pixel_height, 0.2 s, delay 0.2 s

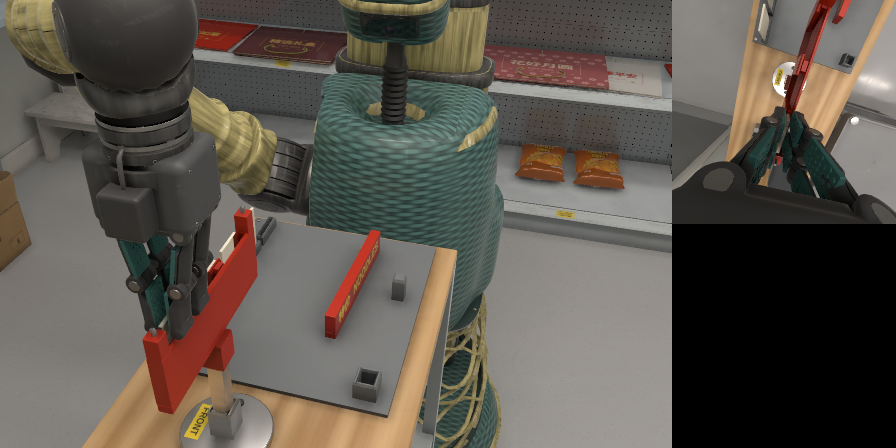R -132 368 427, 0 100 0, 96 0 -28, 9. Camera 588, 0 56 83, 100 0 0

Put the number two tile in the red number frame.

R175295225500500500521
